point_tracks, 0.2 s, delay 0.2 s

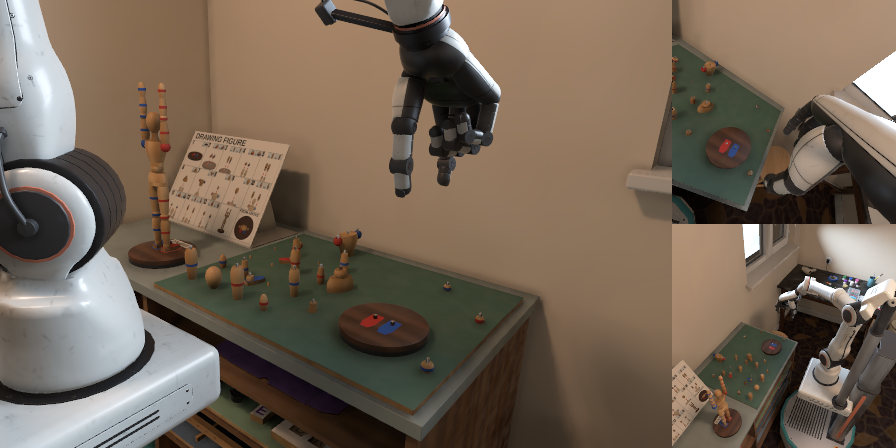R 126 -66 666, -5 96 28, 66 -18 73, 59, tips 22 11 177, 22 120 178, 9 62 105, -14 57 94, -30 55 85. Base. Camera 435, 4 -96 -29
0: (433.8, 87.1, 0.632)
1: (409.6, 179.3, 0.637)
2: (438.8, 173.2, 0.694)
3: (0.022, 0.011, 0.177)
4: (0.022, 0.120, 0.178)
5: (0.009, 0.062, 0.105)
6: (-0.014, 0.057, 0.094)
7: (-0.030, 0.055, 0.085)
base: (0.000, 0.000, 0.000)

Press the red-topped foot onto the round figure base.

0: (401.0, 108.9, 0.698)
1: (383.9, 191.1, 0.714)
2: (405.6, 186.6, 0.751)
3: (0.022, 0.028, 0.162)
4: (0.024, 0.100, 0.157)
5: (0.009, 0.062, 0.106)
6: (-0.014, 0.057, 0.095)
7: (-0.029, 0.055, 0.085)
